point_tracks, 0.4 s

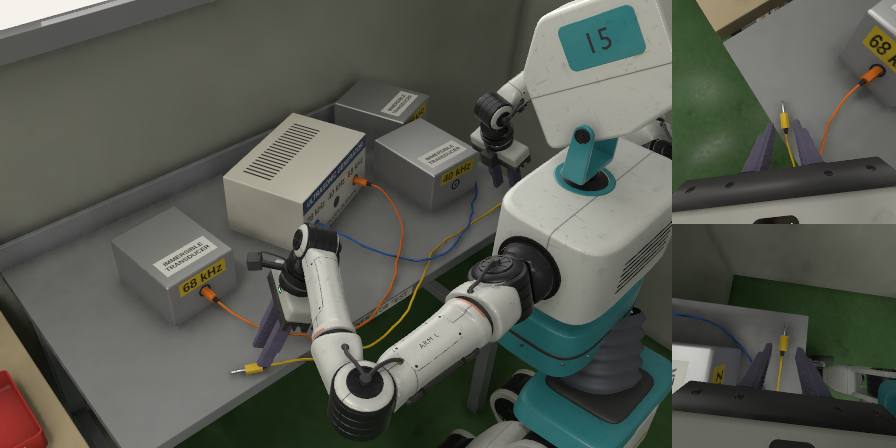R 399 -87 1679, 30 56 77, 63 50 -60, 44. L -132 230 1304, -39 77 51, -26 -62 74, 34. Base. Camera 1919, 0 -77 -64
0: (500.1, 153.0, 1.586)
1: (495.8, 179.4, 1.698)
2: (516.8, 192.1, 1.660)
10: (285.4, 302.9, 1.243)
11: (259.3, 338.9, 1.324)
12: (264.7, 361.4, 1.284)
base: (0.000, 0.000, 0.000)

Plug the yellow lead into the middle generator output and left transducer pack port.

0: (502.3, 164.0, 1.616)
1: (497.8, 189.1, 1.728)
2: (518.6, 201.8, 1.690)
10: (277.9, 317.6, 1.262)
11: (253.0, 352.0, 1.343)
12: (257.9, 374.6, 1.303)
